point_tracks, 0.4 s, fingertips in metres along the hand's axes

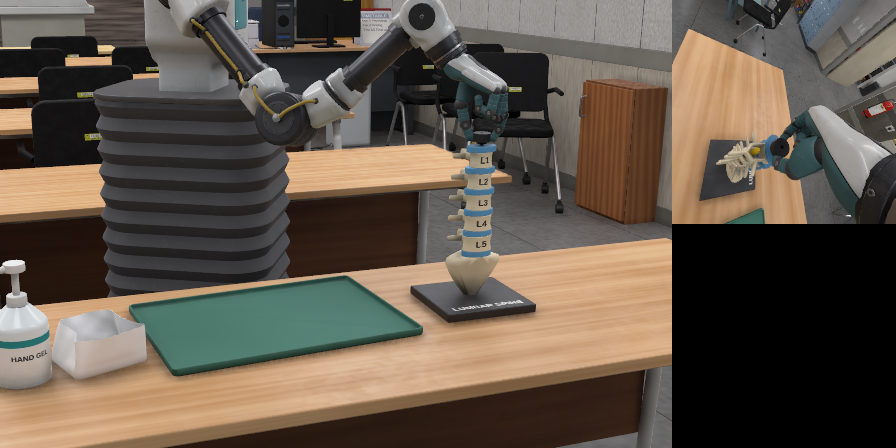R 247 -153 1591, 0 97 26, 99 4 -15, 13, tips 14 27 124, 16 66 125, 7 44 67, -10 40 60, -21 40 54. Base. Camera 575, 1 -97 -26
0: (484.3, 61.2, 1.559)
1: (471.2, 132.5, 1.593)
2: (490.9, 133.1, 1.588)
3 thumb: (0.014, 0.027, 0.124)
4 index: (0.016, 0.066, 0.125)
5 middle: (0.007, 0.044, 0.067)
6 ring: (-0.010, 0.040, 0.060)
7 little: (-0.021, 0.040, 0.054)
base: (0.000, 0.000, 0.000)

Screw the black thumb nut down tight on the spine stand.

0: (485.0, 61.0, 1.561)
1: (478.2, 131.6, 1.601)
2: (484.8, 133.4, 1.583)
3 thumb: (0.016, 0.038, 0.121)
4 index: (0.017, 0.055, 0.122)
5 middle: (0.007, 0.045, 0.063)
6 ring: (-0.010, 0.041, 0.057)
7 little: (-0.021, 0.041, 0.052)
